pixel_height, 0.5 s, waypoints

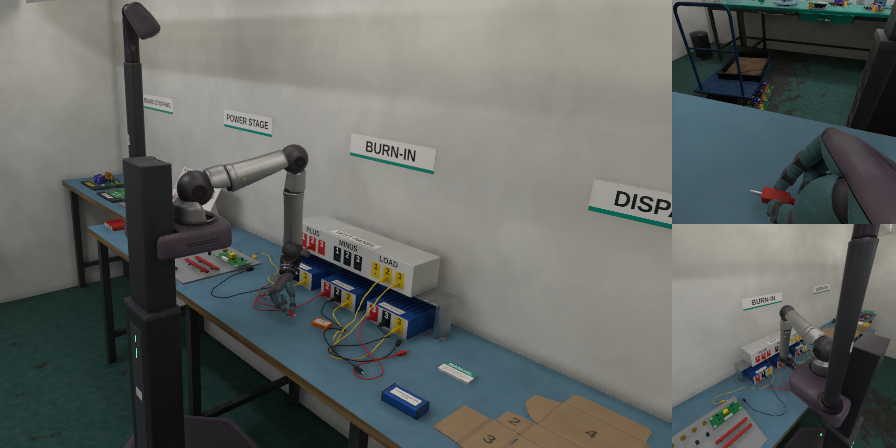R -117 841 1677, 39 82 -42, -73 0 -68, 1, tips 15 35 124, 16 57 126, 6 44 70, -10 40 61, -21 39 56. Base. Camera 887, 2 29 96, 100 -5 0

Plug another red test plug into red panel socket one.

R288309049500500500499t502516494i503483494m500500496r500501496l500501497 B500500500
